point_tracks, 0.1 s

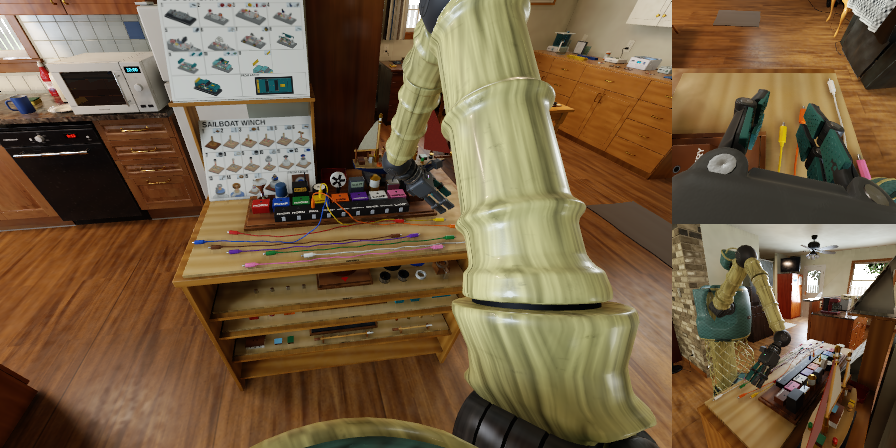R 356 -77 915, 77 47 44, -10 76 -64, 48. Base. Head -29 39. Camera 620, 0 -77 -64
0: (419.3, 180.3, 0.863)
1: (440.6, 192.7, 0.937)
2: (443.7, 207.1, 0.893)
base: (0.000, 0.000, 0.000)
head: (-0.514, 0.689)

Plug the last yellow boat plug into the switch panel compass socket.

0: (418.8, 181.1, 0.864)
1: (440.4, 193.1, 0.937)
2: (443.7, 207.4, 0.894)
